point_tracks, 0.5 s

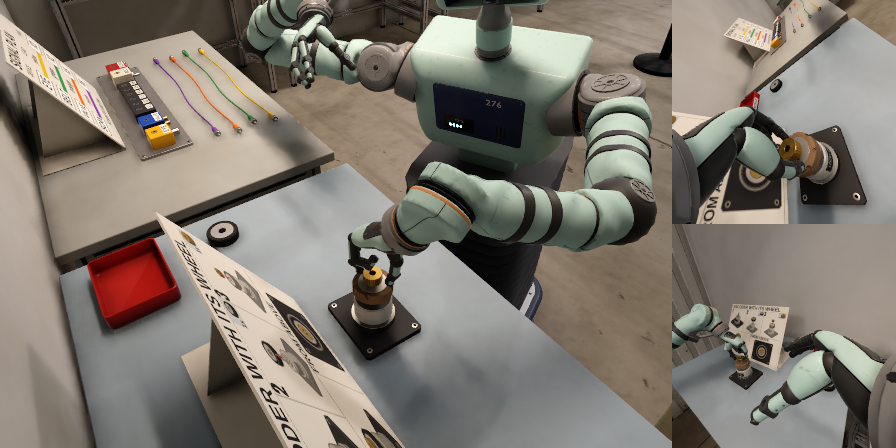R -9 -260 836, 53 85 -7, -73 41 -55, 81, tips 13 -10 103, 18 89 104, 3 90 105. L 55 71 699, 6 75 66, 84 32 -44, 22, tips 13 -15 104, 13 -63 106, 5 -36 62. Base. Camera 619, -6 -75 -65
0: (293.1, 13.9, 0.845)
1: (350.4, 64.4, 0.864)
2: (307.1, 78.1, 0.808)
3: (0.013, -0.010, 0.103)
4: (0.018, 0.089, 0.104)
5: (0.003, 0.090, 0.105)
10: (372.0, 207.7, 0.620)
11: (386.1, 277.7, 0.689)
12: (360.6, 267.2, 0.708)
13: (0.013, -0.015, 0.104)
14: (0.013, -0.063, 0.106)
15: (0.005, -0.036, 0.062)
base: (0.000, 0.000, 0.000)

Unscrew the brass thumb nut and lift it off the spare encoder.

0: (292.8, 13.8, 0.845)
1: (350.1, 64.3, 0.864)
2: (306.9, 77.9, 0.809)
10: (370.9, 207.8, 0.620)
11: (380.7, 281.2, 0.686)
12: (363.5, 263.8, 0.713)
13: (0.014, -0.015, 0.104)
14: (0.014, -0.064, 0.106)
15: (0.005, -0.037, 0.062)
